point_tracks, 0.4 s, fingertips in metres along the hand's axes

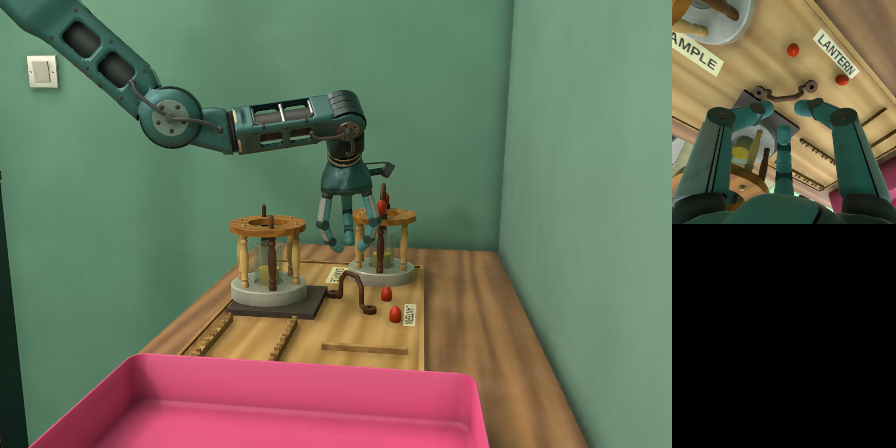R 25 33 1103, 6 97 25, 1 25 -97, 29, tips 0 -23 152, 20 12 153, -20 11 153. Base. Camera 387, 1 -98 -21
0: (344.8, 175.6, 1.073)
1: (348.2, 237.3, 1.127)
2: (349.2, 244.9, 1.079)
3 thumb: (0.000, -0.023, 0.152)
4 index: (0.020, 0.012, 0.153)
5 middle: (-0.020, 0.011, 0.153)
base: (0.000, 0.000, 0.000)

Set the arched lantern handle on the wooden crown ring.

0: (345.4, 189.5, 1.078)
1: (348.3, 249.9, 1.133)
2: (351.7, 258.2, 1.085)
4 index: (0.021, 0.011, 0.153)
